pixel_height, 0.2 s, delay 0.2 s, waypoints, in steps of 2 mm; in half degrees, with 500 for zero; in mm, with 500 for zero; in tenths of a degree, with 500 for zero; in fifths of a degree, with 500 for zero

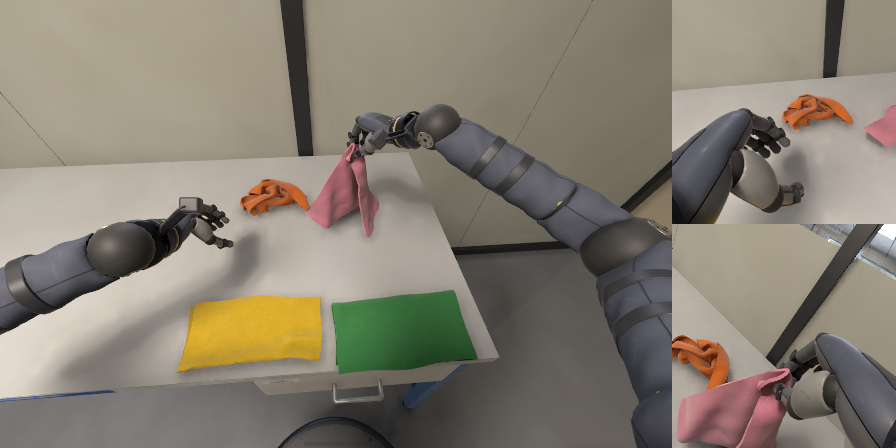R 47 362 553, -32 91 28, -45 -40 79, 0, tips 16 45 121, 20 60 126, 4 57 125, -13 51 122, -28 53 109. L -240 444 378, 41 86 30, 41 12 -90, 46, tips 15 -16 124, 21 -78 126, 4 -77 125, -13 -78 122, -28 -80 109. Base. Head 0 48. Camera 1422, 0 74 67, 100 0 0

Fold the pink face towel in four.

R352143542502507503500t503522489i500479492m501491495r500500500l500500500 L223232488502495495501t500501500i500501499m500499500r500499500 E500500
